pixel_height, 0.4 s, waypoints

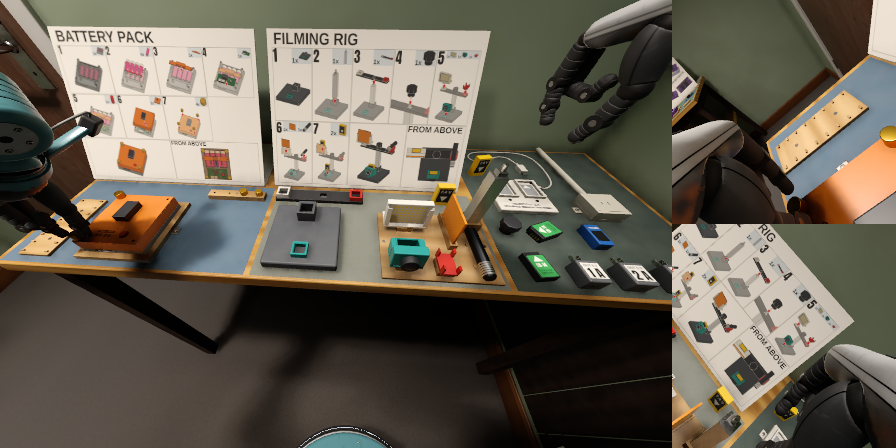R 280 124 275, 0 100 0, -15 0 99, 16, tips 15 25 125, 15 69 126, 6 43 74. L -440 286 237, 0 100 1, 100 0 2, 11, tips 15 -28 125, 15 -66 126, 6 -43 74. Base. Head -9 49. Camera 340, 0 75 66, 100 0 0

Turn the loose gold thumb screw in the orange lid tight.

R564121217500500500501t500499500i500500500m500500500 L069230054499434501491t500494500i500505500m500500500 E500500
